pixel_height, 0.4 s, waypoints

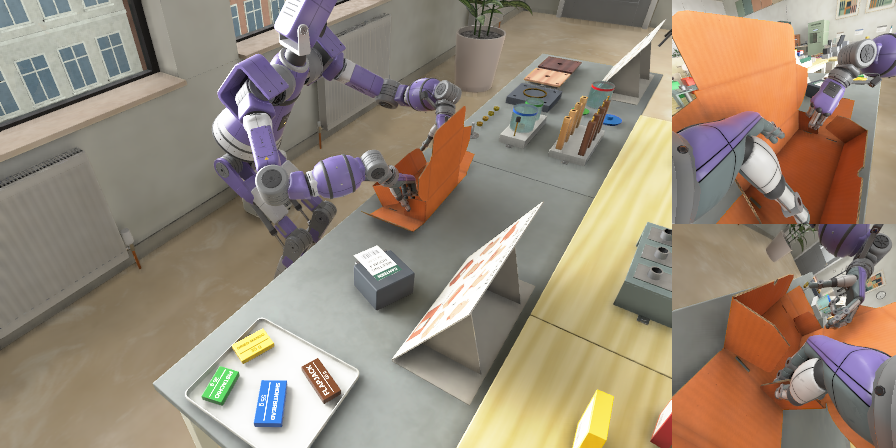R 200 882 1188, 34 91 -23, 58 -1 82, 0, tips 15 41 124, 24 52 126, 7 53 124, -10 43 56. L 291 808 1375, -43 88 -20, -27 8 96, 96, tips 15 12 123, 23 -106 124, 6 -106 125, -10 -40 66. Base. Camera 925, -2 62 78, 100 3 0

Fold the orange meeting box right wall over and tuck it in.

R407207035500500501500t512544472i493475486m497483490r500500500 L432149119499472520500t500499500i500500500m500500500r500500500
